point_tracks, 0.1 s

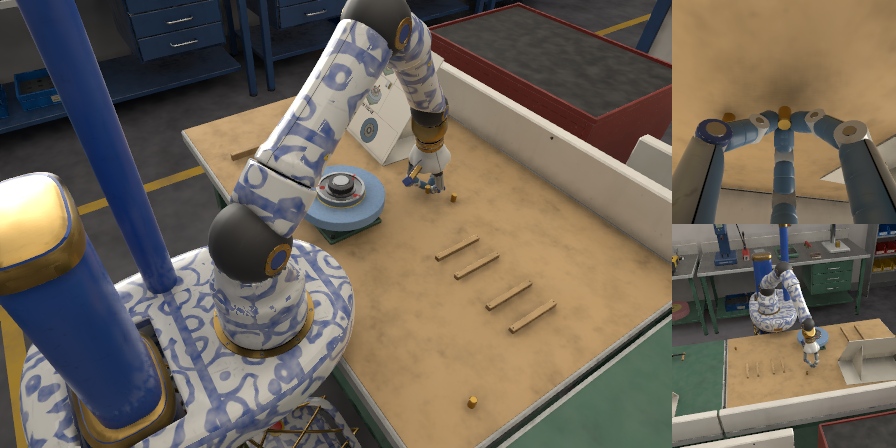R 228 -95 1137, 17 53 83, -40 -73 55, 4, tips 0 -13 146, 11 7 145, -3 2 144. Base. Camera 759, 0 -72 -70
0: (428.7, 151.1, 1.038)
1: (431.4, 187.3, 1.131)
2: (426.4, 180.5, 1.144)
3: (0.000, -0.013, 0.146)
4: (0.011, 0.007, 0.145)
5: (-0.003, 0.002, 0.144)
base: (0.000, 0.000, 0.000)

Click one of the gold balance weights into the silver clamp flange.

0: (422.8, 143.8, 1.014)
1: (425.1, 181.5, 1.107)
2: (421.6, 175.6, 1.118)
3: (0.000, -0.001, 0.140)
4: (-0.004, -0.003, 0.136)
5: (0.008, -0.005, 0.136)
